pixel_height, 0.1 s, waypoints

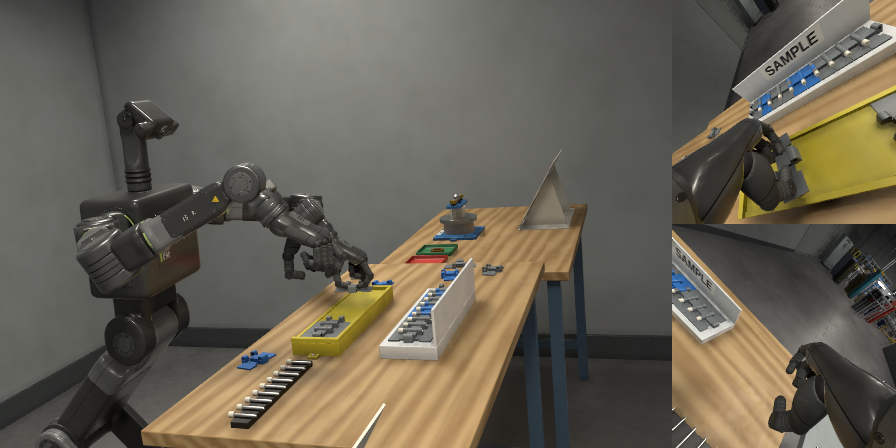R -75 348 1354, 0 100 0, 99 0 -13, 21, tips 17 22 106, 17 73 107, 6 44 74, -10 40 66, -22 39 60. L -8 512 1862, 0 100 0, -99 0 17, 8, tips 17 -30 106, 19 -62 108, 7 -45 63, -10 -42 56, -22 -41 51. Base. Camera 580, -2 18 98, 99 11 0

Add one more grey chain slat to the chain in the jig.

R314280231500500500501t500500500i500500500m500501500r500500501l500500500 L342301064500508500492t500496497i500506497m500501500r500500500l501501501
